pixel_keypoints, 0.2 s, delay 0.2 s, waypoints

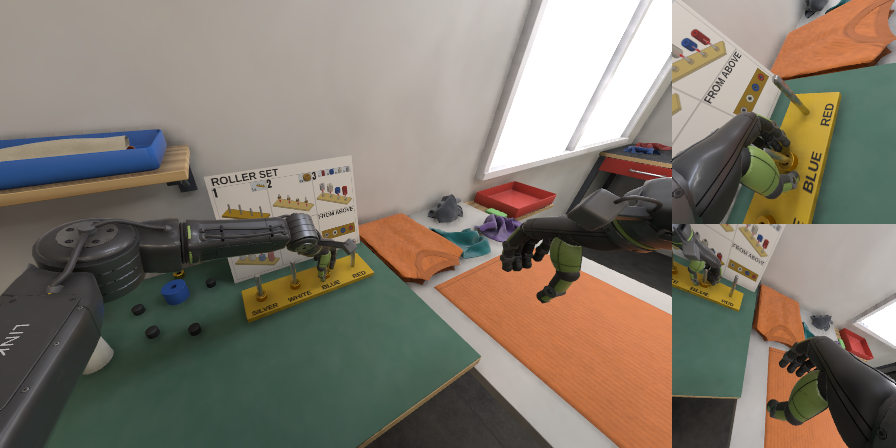R 300 85 366, 0 86 52, -8 -51 85, 49, tips 14 15 124, 21 79 125, 4 79 125, -13 80 122, -28 81 110. L -27 133 660, 0 85 53, -31 51 -81, 37, tips 15 -21 124, 22 -72 125, 4 -73 126, -12 -72 122, -28 -75 109. Base. Head 0 32. Camera 495, 0 -85 -52

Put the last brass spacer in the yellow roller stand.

R727478498706602504674558493t500500500i500500500m500500500r500499500l500500500 L488494458486558466492542458t500500500i500500500m500499500r500500500l500500500 B500500500 E501500
